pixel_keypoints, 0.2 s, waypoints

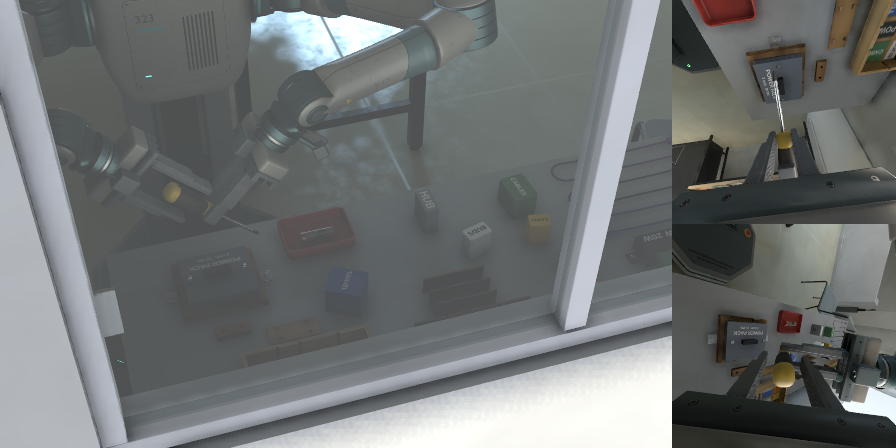R -239 -38 1795, 68 35 64, 67 -65 -36, 60. L -210 -25 1820, -63 67 40, 29 67 -68, 26. Base. Camera 1446, -1 -71 -70

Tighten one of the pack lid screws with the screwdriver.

R302425503344490503374443503 L417402500375482505373471495 B500500500
